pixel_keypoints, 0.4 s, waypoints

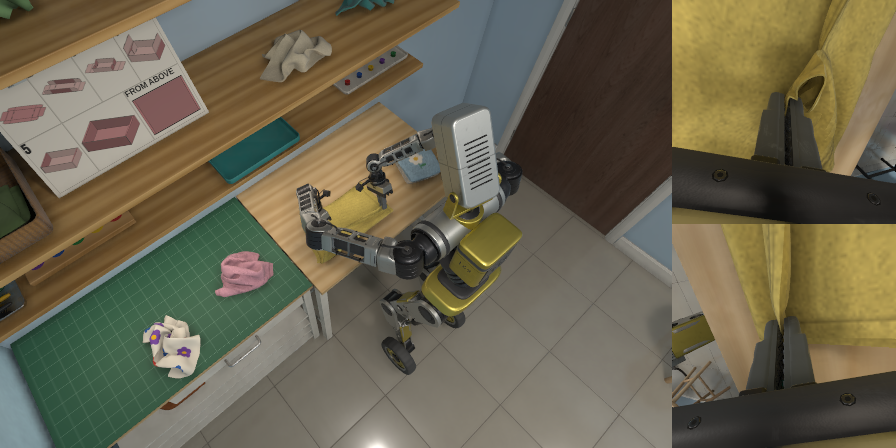R 199 -77 1788, 24 78 58, -57 -37 74, 3. L -36 27 1734, 37 68 63, 57 37 -74, 2. Base. Camera 2303, -3 -50 -86

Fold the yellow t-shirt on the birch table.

R541435500550473495542468504 L479479497495513492488507502 B500500500
